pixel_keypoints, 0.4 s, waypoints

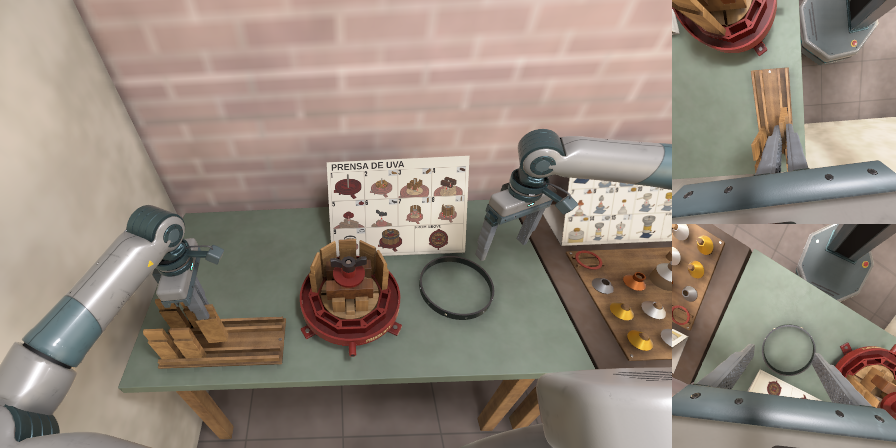R 388 51 872, 5 70 71, -93 30 -23, 108. L -291 189 816, 5 70 71, 8 71 -70, 9. Base. Camera 925, -5 -70 -71

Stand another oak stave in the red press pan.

R679475500 L414534422429596435424586426 B500500500
